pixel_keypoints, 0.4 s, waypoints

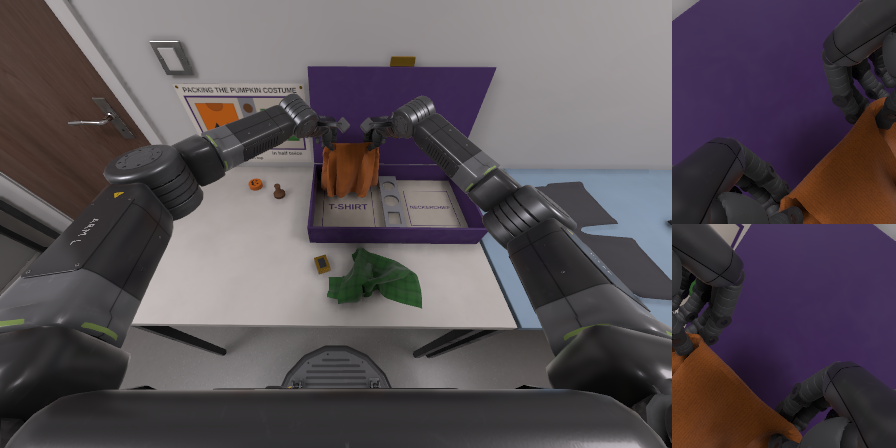R 111 -244 717, -12 43 89, -26 -88 39, 0, tips 17 46 121, 23 62 126, 5 59 126, -13 52 122, -28 54 109. L -17 -245 716, 13 44 89, -30 87 -39, 0, tips 20 -47 122, 20 -61 127, 4 -54 125, -12 -49 122, -28 -52 109. Base. Head 0 52. Camera 1423, 0 -60 -80

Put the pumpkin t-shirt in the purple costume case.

R544415488534461479532453482t505532480i497472488m500485492r500500500l500500500 L487414488493460478495453482t501466478i500530486m501511494r500500500l500500500 B500500500 E501500
